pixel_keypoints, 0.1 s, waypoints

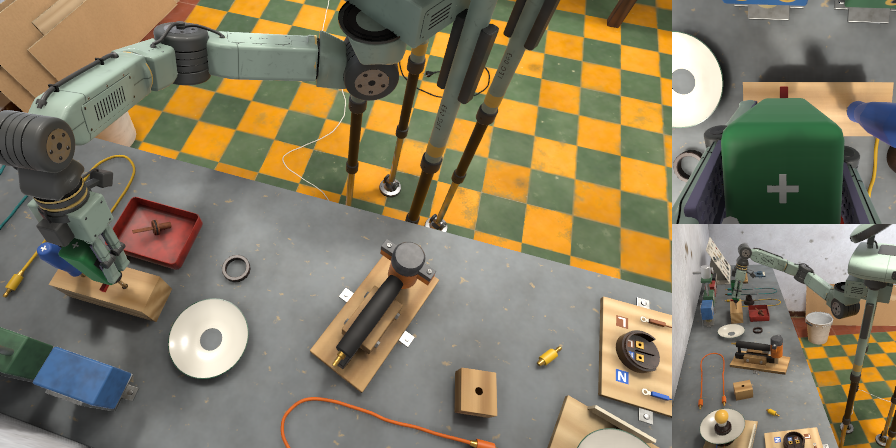R -387 63 707, -6 67 74, -96 -24 13, 42. Base. Camera 824, 0 -47 -89

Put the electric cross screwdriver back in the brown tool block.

R243488520284565519257555517 B500500500
